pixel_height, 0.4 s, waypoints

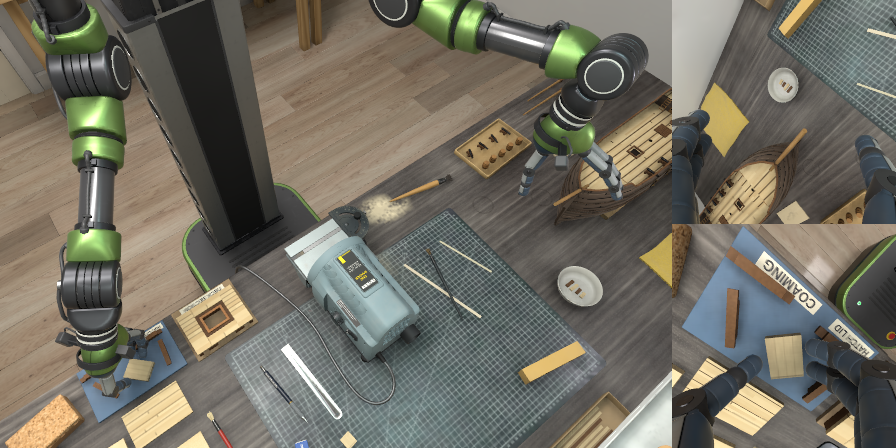R -383 896 236, 0 100 2, 14 -2 99, 39, tips 0 -28 145, 12 27 147, -12 27 147. L 408 682 489, 37 88 -29, -84 45 31, 126, tips 0 75 145, 12 -74 147, -12 -74 147. Base. Camera 934, 0 85 52, 100 0 0

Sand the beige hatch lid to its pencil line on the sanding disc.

R133367023500499500501t500500500i500500500m500500500 L567187253 B500500500
